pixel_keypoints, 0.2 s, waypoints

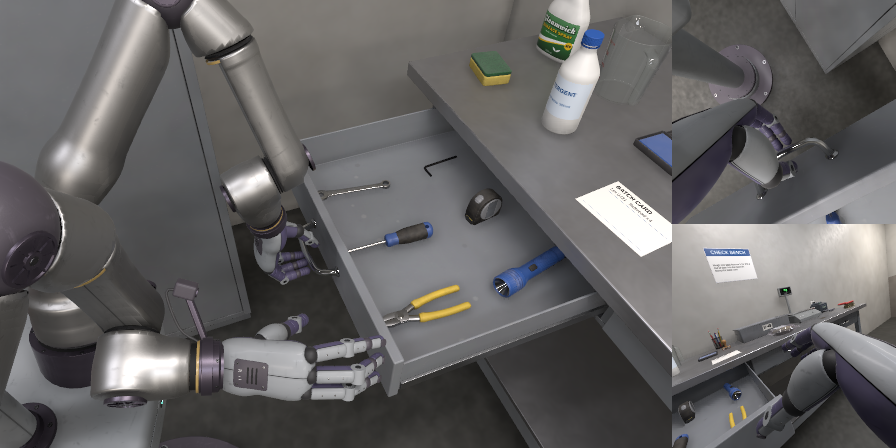R -1 145 659, 64 -11 76, 77 18 -62, 106, tips 16 -12 136, 28 115 137, 6 116 138, -18 116 134. L -57 50 966, 68 16 71, 60 -68 -42, 26, tips 16 -31 136, 24 -74 138, 6 -74 137, -14 -76 134. Camera 802, 0 -67 -74

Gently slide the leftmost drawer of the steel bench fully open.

R430708500 L411521482470521482455548485t500502500i500500500m500500500r500501499
